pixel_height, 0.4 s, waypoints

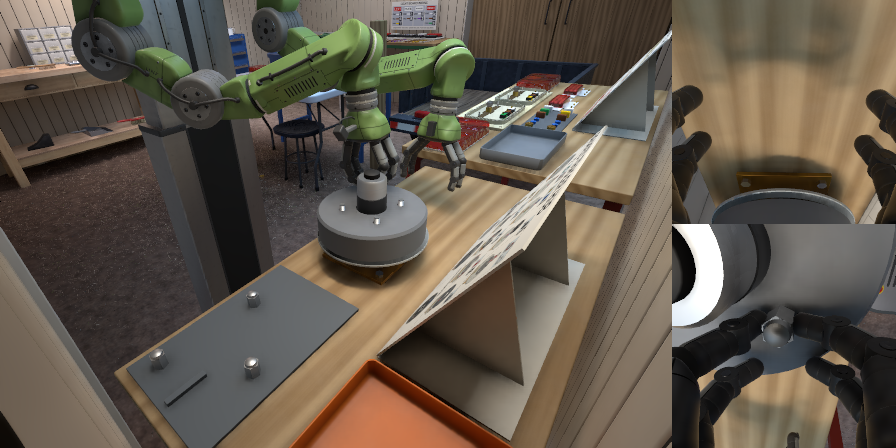R 56 324 688, 9 99 -8, -81 12 57, 14, tips 20 -18 147, 18 12 143, -18 24 147, -18 -24 147. L 211 374 800, -12 99 -12, 75 1 -66, 110, tips 19 63 147, 18 -63 146, -18 -63 147, -18 62 147. Base. Camera 450, -3 53 85, 100 5 0

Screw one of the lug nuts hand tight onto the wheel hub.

R373177129508485510506t498501500i500507504m500495500r500505500 L429176076500500500501i500500500m500500500r500500500 B500500500
